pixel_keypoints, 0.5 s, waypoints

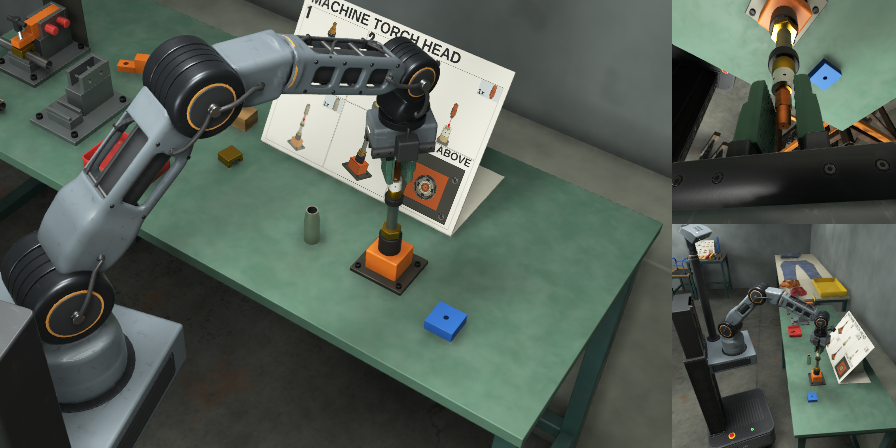R 93 -83 1553, -3 71 71, 98 -12 16, 19. Base. Camera 1261, 3 -71 -71

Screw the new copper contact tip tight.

R565325500557430493562406507 B500500500
